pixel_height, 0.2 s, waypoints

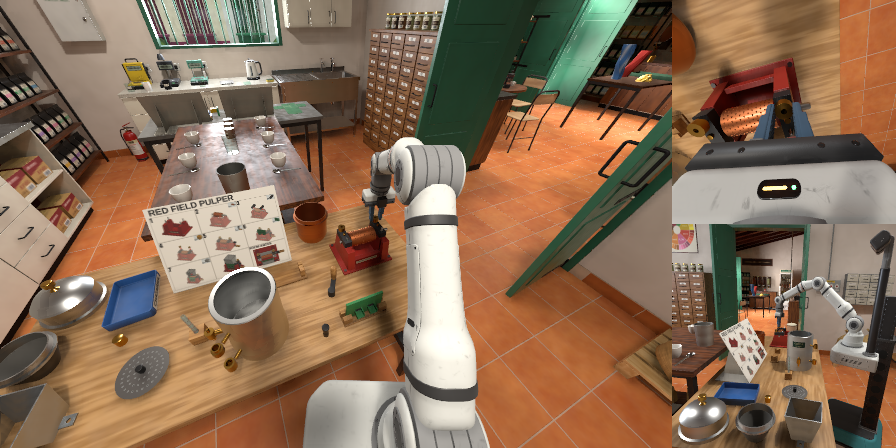R 153 569 684, 0 100 0, 98 0 21, 24. Base. Camera 719, 0 66 75, 100 0 0

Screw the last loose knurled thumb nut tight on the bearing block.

R374216150500500500476 B500500500
